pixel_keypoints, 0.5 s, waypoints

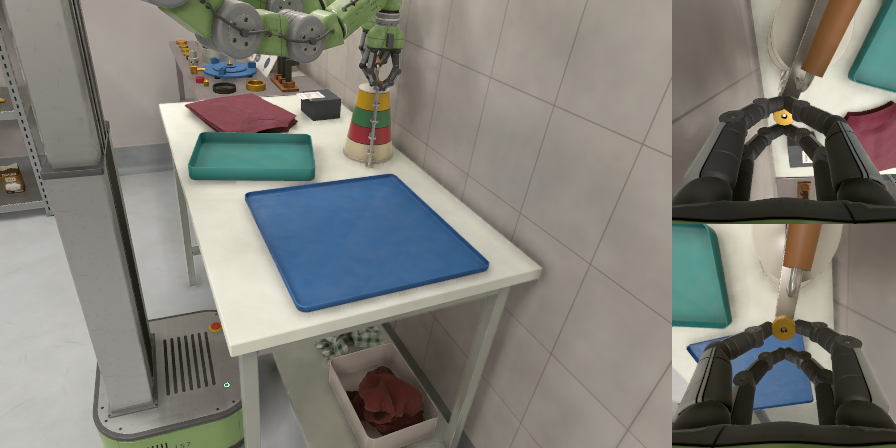R 118 -374 1263, -6 84 53, 98 -4 18, 18, tips 17 -17 145, 18 17 146, -18 5 145, -18 -4 146. L 116 -488 1429, -6 84 53, -95 12 -29, 0, tips 19 4 145, 18 -5 145, -18 -5 147, -18 5 147. Base. Camera 602, 6 -84 -53

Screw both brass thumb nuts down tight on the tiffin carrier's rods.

R547218499538289502547290497t502530483i499456471m500458465r500542465 L541196502533260502539259502t499486493i500520489m500524487r500477487 B500500500
